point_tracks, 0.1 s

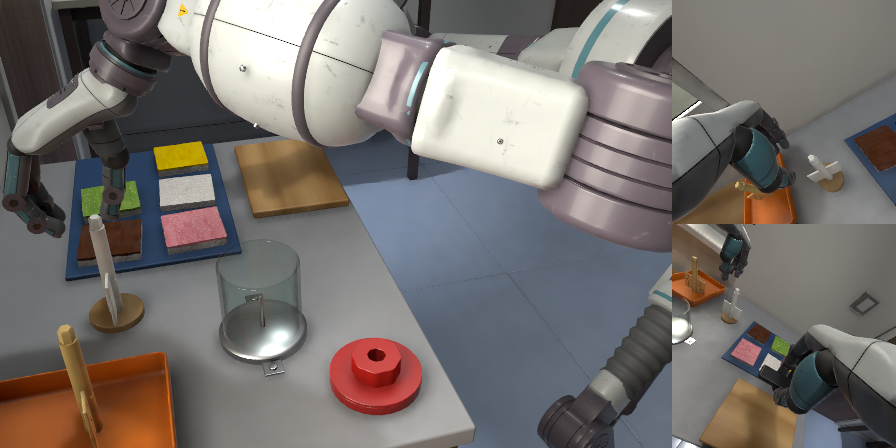R -94 -241 1023, 0 82 57, -97 14 -21, 21, tips 22 36 153, 30 78 155, 6 78 154. L -284 -16 753, 0 83 56, 95 -17 25, 37, tips 21 -29 154, 30 -86 155, 6 -86 154. Base. Camera 599, 0 -83 -56
0: (268.7, -17.2, 0.955)
1: (286.5, 62.7, 1.027)
2: (259.5, 65.3, 1.019)
3: (0.022, 0.036, 0.153)
4: (0.030, 0.078, 0.155)
5: (0.006, 0.078, 0.154)
10: (55.1, 109.4, 0.685)
11: (106.3, 204.5, 0.760)
12: (53.2, 212.7, 0.746)
13: (0.021, -0.029, 0.154)
14: (0.030, -0.086, 0.155)
15: (0.006, -0.086, 0.154)
base: (0.000, 0.000, 0.000)

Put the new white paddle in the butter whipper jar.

0: (268.8, -17.3, 0.955)
1: (281.7, 63.1, 1.025)
2: (264.4, 64.7, 1.020)
3: (0.022, 0.046, 0.151)
4: (0.030, 0.072, 0.153)
5: (0.007, 0.074, 0.152)
10: (61.1, 98.6, 0.715)
11: (109.8, 191.5, 0.789)
12: (58.9, 198.3, 0.776)
